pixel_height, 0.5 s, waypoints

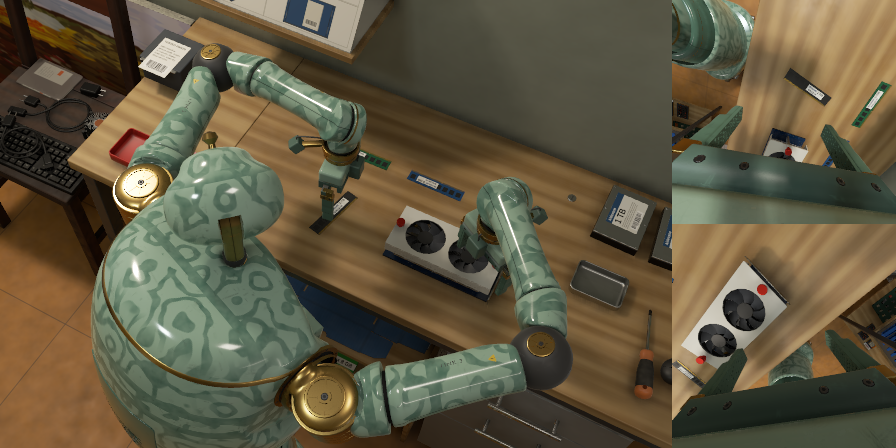R 308 1260 752, 0 100 0, 52 0 -86, 110. L 35 1254 915, -1 100 -1, 34 1 94, 110. Base. Camera 1419, 2 83 56, 100 -2 0

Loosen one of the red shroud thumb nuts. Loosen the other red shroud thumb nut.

R481264160 L337191165 B544455517
